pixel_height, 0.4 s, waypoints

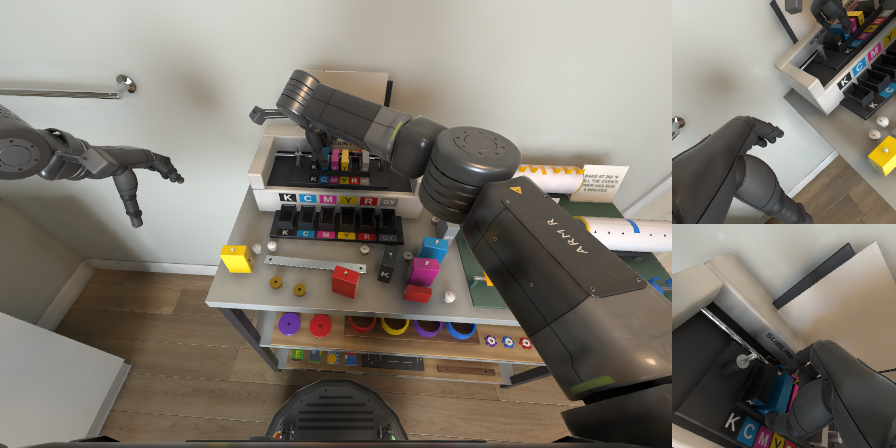R -28 427 568, 20 98 -2, 8 0 100, 29, tips 15 16 124, 15 76 125, 6 45 63, -10 43 56, -22 42 51. L -338 370 359, 0 100 0, -25 0 -97, 96, tips 15 12 123, 21 -106 124, 4 -106 125, -13 -107 122, -28 -104 102. Base. Head 0 50. Camera 563, 0 78 62, 100 0 0

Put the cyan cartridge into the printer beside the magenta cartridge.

R324152141499499504504t500497500i500502500m500500500r500500500l501499501 L157197192 B500500500
